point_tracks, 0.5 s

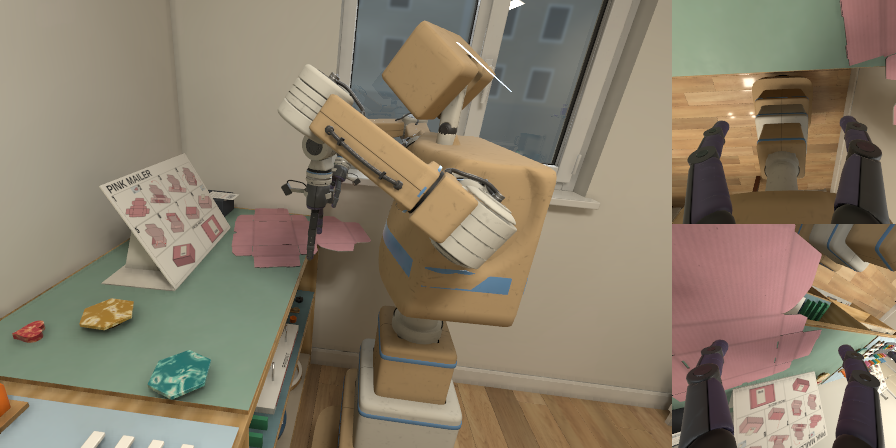R -30 -66 1207, -33 93 -14, 33 -3 -94, 126, tips 0 -74 146, 0 74 147. L -52 41 842, -8 93 37, 9 -36 93, 126, tips 0 75 146, 0 -74 147. Base. Camera 530, 8 -92 -37
0: (337.7, 173.5, 1.224)
1: (320.5, 206.0, 1.276)
2: (333.3, 202.8, 1.138)
3: (0.000, -0.074, 0.146)
4: (0.000, 0.074, 0.147)
10: (317.0, 193.2, 0.798)
11: (318.1, 228.5, 0.910)
12: (309.2, 252.9, 0.775)
13: (0.000, 0.075, 0.146)
14: (0.000, -0.074, 0.147)
base: (0.000, 0.000, 0.000)

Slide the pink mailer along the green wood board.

0: (325.3, 182.1, 1.175)
1: (301.0, 214.9, 1.168)
2: (336.2, 210.7, 1.086)
10: (316.9, 193.1, 0.798)
11: (318.0, 228.5, 0.910)
12: (309.1, 252.8, 0.775)
